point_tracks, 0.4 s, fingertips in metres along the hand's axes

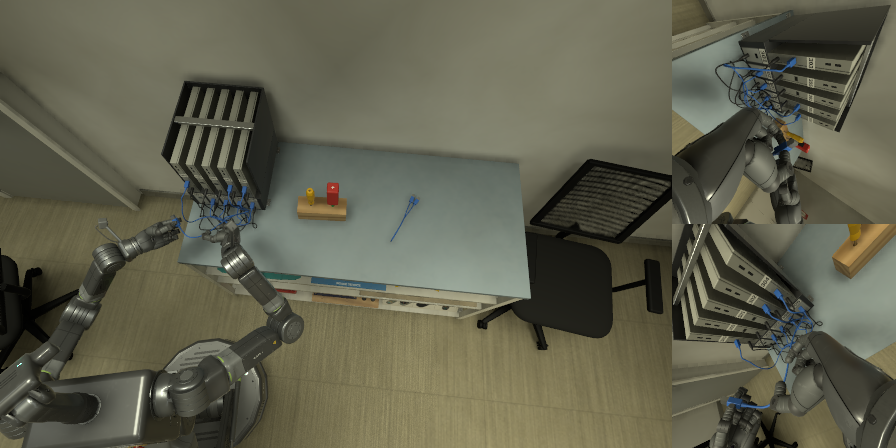R -402 18 1159, -90 -20 40, 44 -36 82, 19, tips 17 23 106, 17 70 108, 6 44 74, -10 40 66, -21 39 59. L -494 -8 1140, 93 -34 -13, -3 29 -96, 1, tips 17 -34 106, 19 -56 108, 7 -45 63, -10 -43 56, -22 -42 51. Base. Camera 1354, 1 -36 -93
0: (239.7, 236.6, 1.112)
1: (205.7, 230.9, 1.143)
2: (214.5, 226.4, 1.175)
3 thumb: (0.017, 0.023, 0.106)
4 index: (0.017, 0.070, 0.108)
5 middle: (0.006, 0.044, 0.074)
6 ring: (-0.010, 0.040, 0.066)
7 little: (-0.021, 0.039, 0.059)
10: (146.1, 233.2, 1.155)
11: (177.4, 221.3, 1.130)
12: (180.3, 219.4, 1.150)
13 thumb: (0.017, -0.034, 0.106)
14 index: (0.019, -0.056, 0.108)
15 middle: (0.007, -0.045, 0.063)
16 ring: (-0.010, -0.043, 0.056)
17 little: (-0.022, -0.042, 0.051)
base: (0.000, 0.000, 0.000)

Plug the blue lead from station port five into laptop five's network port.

0: (218.5, 236.3, 1.097)
1: (183.0, 231.4, 1.121)
2: (191.7, 225.9, 1.153)
3 thumb: (0.017, 0.023, 0.107)
6 ring: (-0.010, 0.041, 0.065)
7 little: (-0.021, 0.039, 0.060)
10: (146.1, 233.1, 1.155)
11: (177.5, 221.2, 1.130)
12: (180.3, 219.4, 1.149)
13 thumb: (0.018, -0.046, 0.099)
14 index: (0.021, -0.045, 0.101)
16 ring: (-0.010, -0.043, 0.055)
17 little: (-0.021, -0.042, 0.051)
